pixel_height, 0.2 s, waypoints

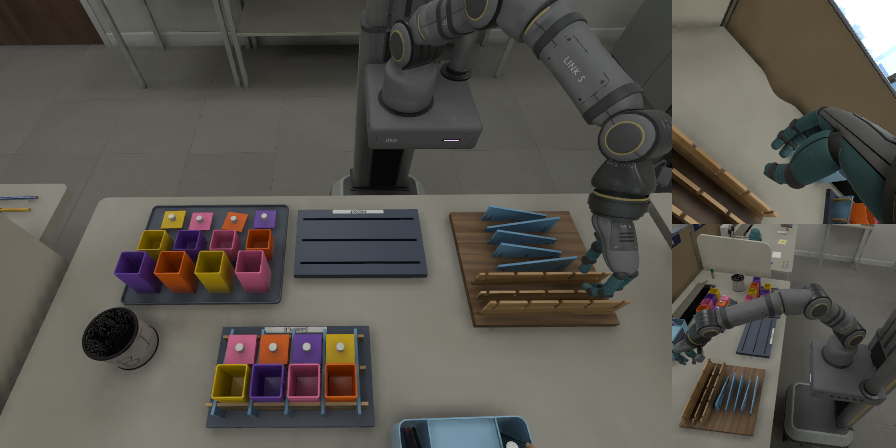R 388 499 231, 0 100 1, 0 1 -100, 16, tips 13 25 104, 20 54 106, 5 54 105. Base. Camera 694, -1 83 55, 100 1 0

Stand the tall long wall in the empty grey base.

R584279183500500500501t500500500i500500500m500500500 B500500500
